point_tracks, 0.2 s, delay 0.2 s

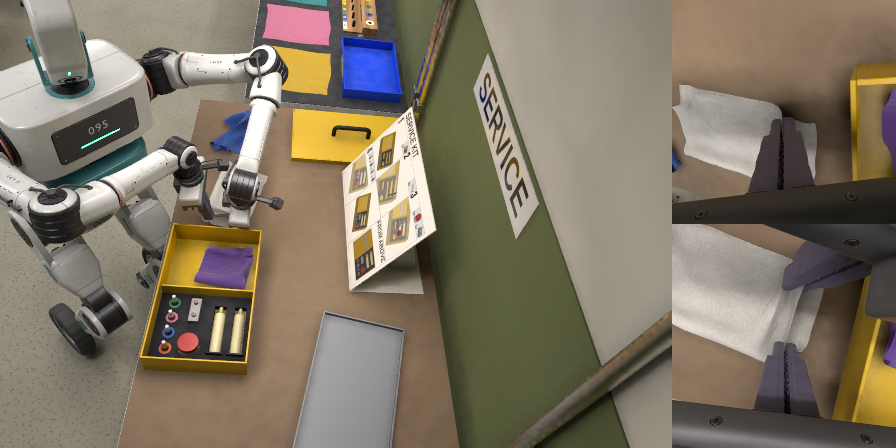R -339 -27 1410, 4 51 86, 2 86 -51, 2. L -255 -21 1419, -19 25 95, -6 96 -26, 2. Base. Camera 1131, 13 -63 -77
0: (195.2, 187.1, 1.307)
1: (207.6, 209.4, 1.415)
2: (206.8, 216.5, 1.404)
10: (240.4, 202.4, 1.305)
11: (239.0, 219.1, 1.416)
12: (239.9, 211.1, 1.422)
base: (0.000, 0.000, 0.000)

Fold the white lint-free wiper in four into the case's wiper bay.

0: (195.1, 187.1, 1.307)
1: (207.3, 209.8, 1.415)
2: (206.5, 216.1, 1.405)
10: (240.5, 202.2, 1.303)
11: (238.9, 221.1, 1.413)
12: (240.2, 209.2, 1.422)
